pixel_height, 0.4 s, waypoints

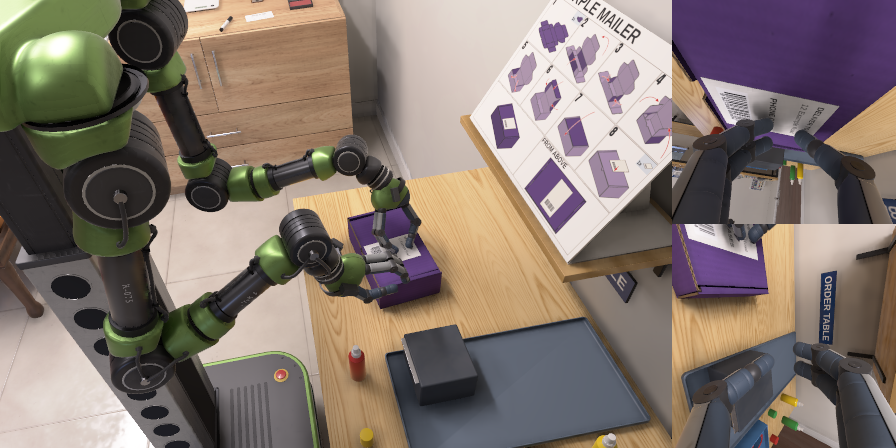R 56 760 639, 83 50 24, 48 -87 14, 20, tips 0 -19 145, 12 18 146, -12 18 146. L 84 852 827, 16 80 -58, 94 6 34, 23, tips 0 20 146, 12 -20 146, -12 -19 147. Base. Camera 945, -5 68 73, 100 8 0

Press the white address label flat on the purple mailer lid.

R395280185500500500499t500500500i500500500m500500500 L399241101501500500501t500500500i500501502m500500500 B500500500
